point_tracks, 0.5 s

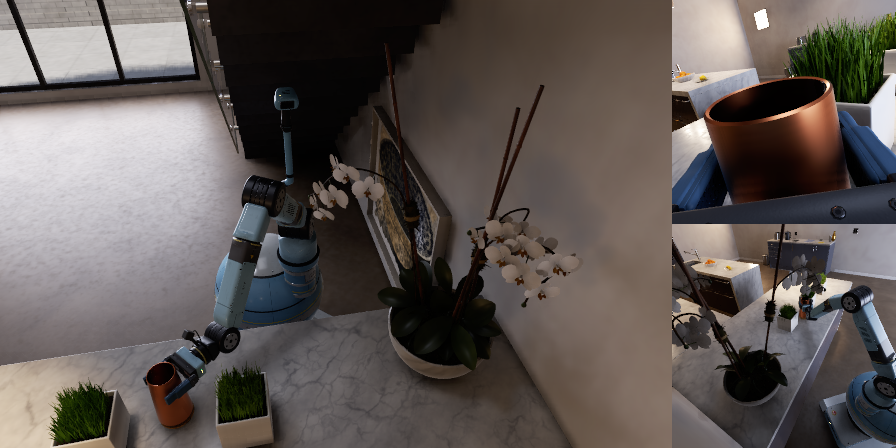R -480 447 1263, -62 49 -62, -78 -37 50, 87. Camera 1290, 0 -78 -62
0: (193.8, 358.4, 1.337)
1: (170.1, 398.8, 1.236)
2: (146.5, 377.2, 1.290)

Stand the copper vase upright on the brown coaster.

0: (194.8, 361.2, 1.346)
1: (170.3, 400.6, 1.247)
2: (148.8, 380.9, 1.297)
